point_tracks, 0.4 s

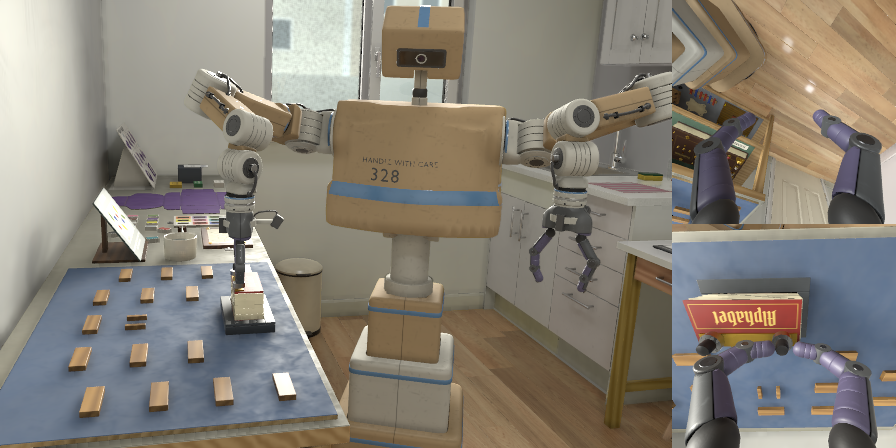R -196 116 1296, -4 97 22, 17 23 -96, 19, tips 0 -18 130, 0 17 131. L 435 108 1238, -3 97 22, 74 17 -65, 68, tips 0 43 146, 0 -42 147. Base. Camera 518, 3 -97 -22
0: (238.7, 222.6, 1.269)
1: (238.2, 277.3, 1.314)
2: (238.7, 283.2, 1.277)
3: (0.000, -0.018, 0.130)
4: (0.000, 0.017, 0.131)
10: (566.3, 218.3, 1.211)
11: (581.7, 284.1, 1.210)
12: (537.7, 273.7, 1.266)
13: (0.000, 0.043, 0.146)
14: (0.000, -0.042, 0.147)
base: (0.000, 0.000, 0.000)

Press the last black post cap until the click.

0: (238.2, 224.0, 1.271)
1: (237.8, 279.1, 1.313)
2: (238.2, 284.1, 1.282)
3: (0.000, -0.017, 0.129)
4: (0.000, 0.013, 0.130)
10: (566.3, 218.4, 1.212)
11: (581.8, 284.1, 1.210)
12: (537.7, 273.7, 1.267)
13: (0.000, 0.042, 0.146)
14: (0.000, -0.043, 0.147)
